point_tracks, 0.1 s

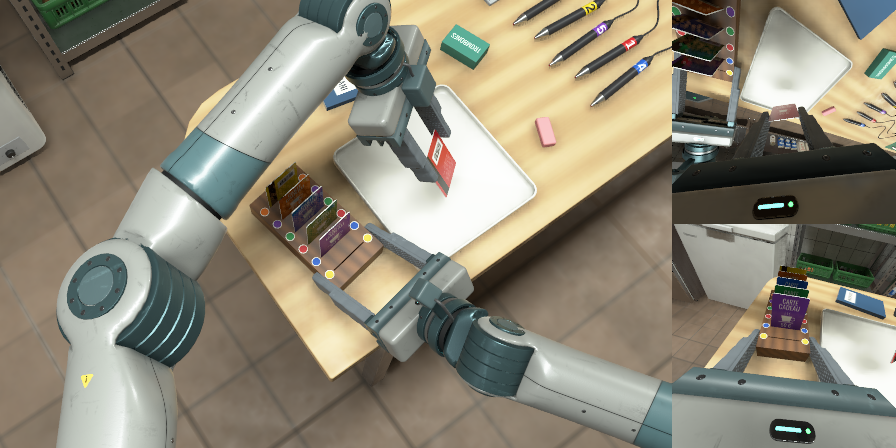R 18 46 956, -60 -38 70, 71 -66 25, 88. L 121 -91 894, 43 43 79, 30 -90 32, 53. Camera 936, 0 -35 -94
0: (408.7, 297.7, 0.872)
1: (319.4, 284.6, 0.942)
2: (376.1, 230.3, 0.969)
10: (396.4, 95.5, 0.799)
11: (439.0, 125.4, 0.906)
12: (423.8, 176.1, 0.882)

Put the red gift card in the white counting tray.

0: (408.3, 297.6, 0.872)
1: (320.3, 283.4, 0.943)
2: (374.9, 231.1, 0.969)
10: (398.1, 105.1, 0.850)
11: (443.5, 128.8, 0.952)
12: (435.4, 176.1, 0.929)
